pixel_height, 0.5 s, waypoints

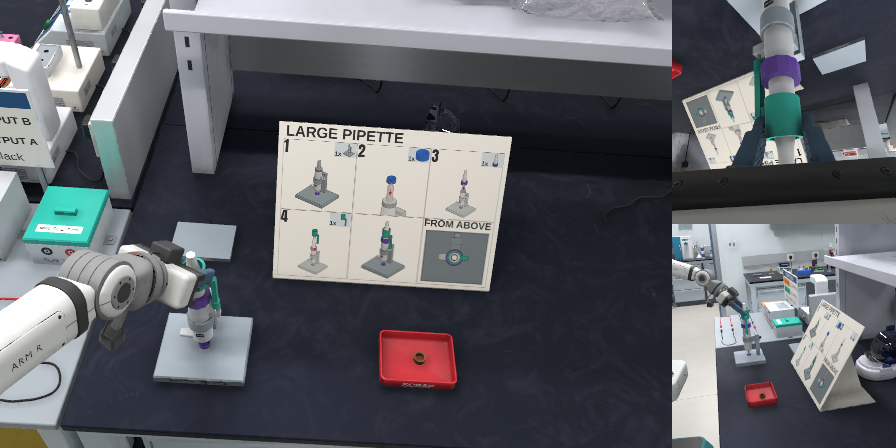R -164 754 603, 34 67 66, -89 0 46, 35. Camera 977, 5 73 68, 100 -6 0

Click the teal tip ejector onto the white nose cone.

R194273213500500500465
